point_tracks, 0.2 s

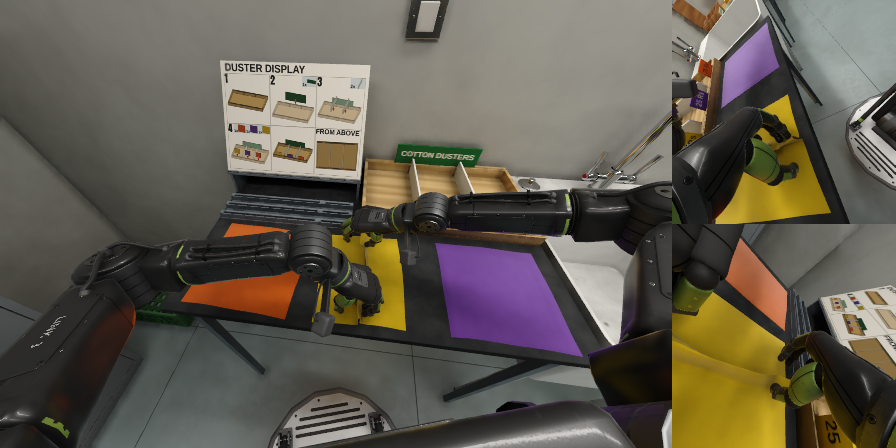R 62 44 633, -14 47 87, -93 -36 5, 37, tips 16 23 124, 24 75 125, 6 74 125, -10 40 66, -21 39 59. L 39 184 505, -14 66 74, -99 -4 -14, 39, tips 15 -18 124, 24 -71 125, 6 -74 126, -10 -40 67, -21 -39 60. Base. Head -8 47. Camera 508, 0 -68 -73
0: (369.7, 217.4, 0.528)
1: (367.7, 243.0, 0.631)
2: (348.3, 235.5, 0.634)
3: (0.016, 0.023, 0.124)
4: (0.024, 0.075, 0.125)
5: (0.006, 0.074, 0.125)
6: (-0.010, 0.040, 0.066)
7: (-0.021, 0.039, 0.059)
10: (366.3, 282.1, 0.416)
11: (339.8, 308.1, 0.501)
12: (366.4, 307.9, 0.509)
13: (0.015, -0.018, 0.124)
14: (0.024, -0.071, 0.125)
15: (0.006, -0.074, 0.126)
16: (-0.010, -0.040, 0.067)
17: (-0.021, -0.039, 0.060)
base: (0.000, 0.000, 0.000)
head: (-0.140, 0.819)

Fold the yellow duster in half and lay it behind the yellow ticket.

0: (368.4, 216.5, 0.529)
1: (368.1, 242.5, 0.631)
2: (350.5, 236.2, 0.636)
3: (0.015, 0.025, 0.124)
4: (0.024, 0.070, 0.125)
5: (0.006, 0.069, 0.125)
6: (-0.010, 0.040, 0.067)
10: (364.2, 283.1, 0.415)
11: (342.7, 308.9, 0.503)
12: (365.9, 308.2, 0.508)
13: (0.015, -0.022, 0.124)
14: (0.024, -0.066, 0.125)
15: (0.006, -0.069, 0.126)
16: (-0.010, -0.041, 0.066)
